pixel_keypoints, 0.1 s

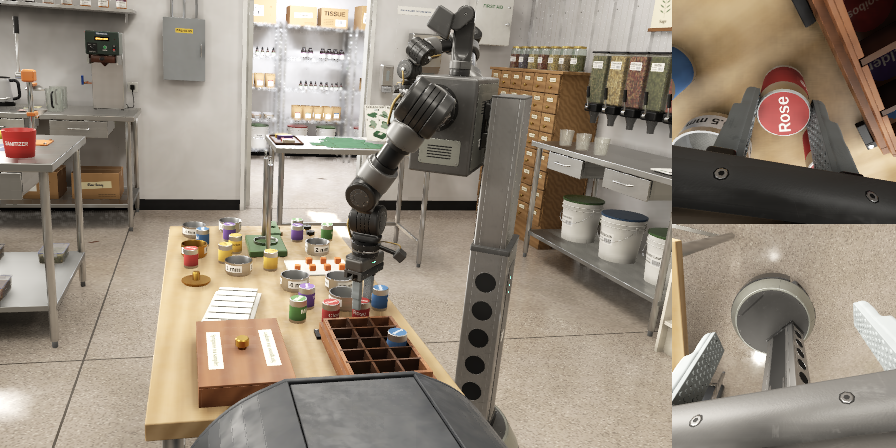R 260 -370 2328, -6 96 26, 79 -12 61, 110. L 63 188 1489, -6 96 26, -53 20 -83, 41. Base. Camera 625, 6 -96 -26

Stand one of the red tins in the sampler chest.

R570305500 L529531496519607498531596494 B500500500
